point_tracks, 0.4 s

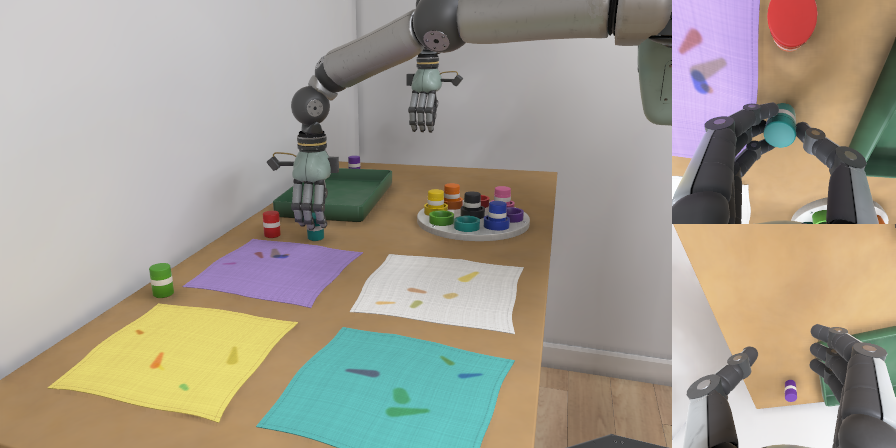R 250 -277 1639, 4 94 33, -44 31 -84, 61, tips 0 -40 145, 23 39 147, 0 38 147, -23 38 147. L -44 -13 1259, 3 95 32, 28 -32 91, 30, tips 0 21 144, 23 -15 145, 0 -27 147, -23 -15 145. Base. Camera 443, -4 -94 -33
0: (426.6, 77.2, 1.599)
1: (430.6, 119.5, 1.673)
2: (421.4, 124.6, 1.605)
3: (0.000, -0.040, 0.145)
4: (0.023, 0.039, 0.147)
5: (0.000, 0.038, 0.147)
6: (-0.023, 0.038, 0.147)
10: (311.9, 161.0, 1.220)
11: (317.9, 213.2, 1.282)
12: (310.5, 220.6, 1.236)
13: (0.000, 0.021, 0.144)
14: (0.023, -0.015, 0.145)
15: (0.000, -0.027, 0.147)
16: (-0.023, -0.015, 0.145)
base: (0.000, 0.000, 0.000)

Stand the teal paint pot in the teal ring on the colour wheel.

0: (426.6, 77.2, 1.599)
1: (430.7, 119.5, 1.673)
2: (421.5, 124.6, 1.605)
3: (0.000, -0.041, 0.145)
5: (0.000, 0.039, 0.147)
6: (-0.023, 0.039, 0.147)
10: (312.1, 159.1, 1.218)
11: (317.1, 212.5, 1.273)
12: (311.9, 217.7, 1.241)
13: (0.000, 0.013, 0.141)
15: (0.000, -0.013, 0.144)
